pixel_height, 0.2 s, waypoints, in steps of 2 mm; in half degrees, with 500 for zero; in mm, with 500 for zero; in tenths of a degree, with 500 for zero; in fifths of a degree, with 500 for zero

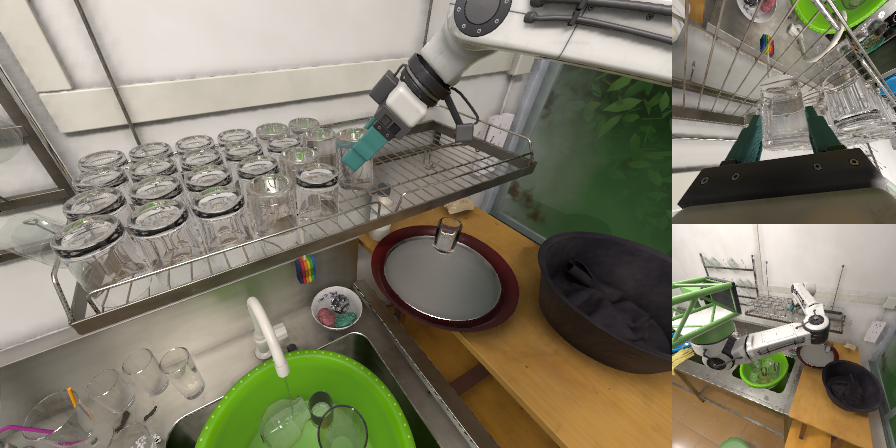R 35 194 439, -60 78 17, -25 1 -97, 58. Base. Head -15 38. Camera 1010, 0 62 79, 100 0 0

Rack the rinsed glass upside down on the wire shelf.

R348154406501504508490 B500500500
